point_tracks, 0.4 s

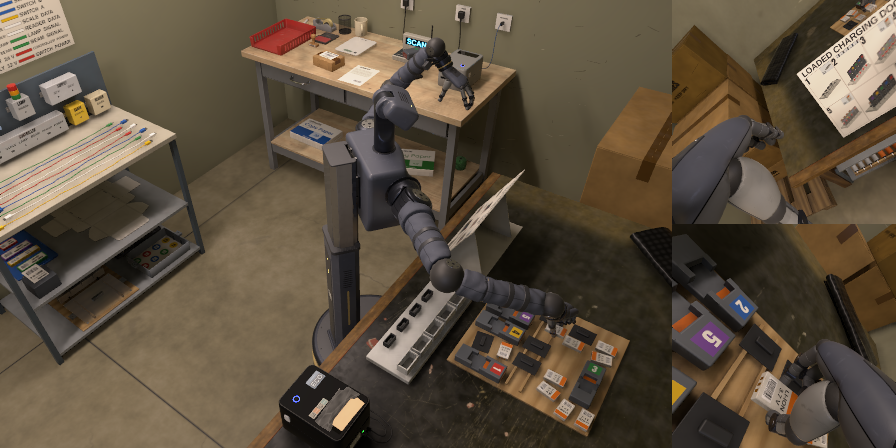R 691 327 1767, 18 81 56, 60 -54 59, 19, tips 15 23 124, 16 70 125, 6 44 64, -10 42 57, -22 41 52. L 458 -470 2187, 4 75 66, -82 -35 45, 96, tips 15 12 123, 21 -106 124, 4 -106 125, -13 -107 122, -28 -104 102. Base. Camera 2362, -4 -75 -66
0: (557.2, 299.4, 1.700)
1: (553.4, 331.5, 1.756)
2: (557.9, 323.4, 1.779)
3: (0.015, 0.023, 0.124)
4: (0.016, 0.070, 0.125)
5: (0.006, 0.044, 0.064)
6: (-0.010, 0.042, 0.057)
7: (-0.022, 0.041, 0.052)
10: (456.3, 73.2, 2.107)
11: (439.6, 98.0, 2.213)
12: (467.0, 105.8, 2.161)
13: (0.015, 0.012, 0.123)
14: (0.021, -0.106, 0.124)
15: (0.004, -0.106, 0.125)
16: (-0.013, -0.107, 0.122)
17: (-0.028, -0.104, 0.102)
base: (0.000, 0.000, 0.000)

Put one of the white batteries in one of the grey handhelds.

0: (541.6, 271.7, 1.774)
1: (539.2, 301.7, 1.835)
2: (542.0, 297.2, 1.849)
3: (0.016, 0.032, 0.123)
4: (0.016, 0.061, 0.124)
5: (0.006, 0.045, 0.064)
6: (-0.010, 0.043, 0.057)
7: (-0.021, 0.041, 0.052)
10: (456.3, 73.2, 2.108)
11: (439.6, 98.1, 2.213)
12: (467.0, 105.7, 2.161)
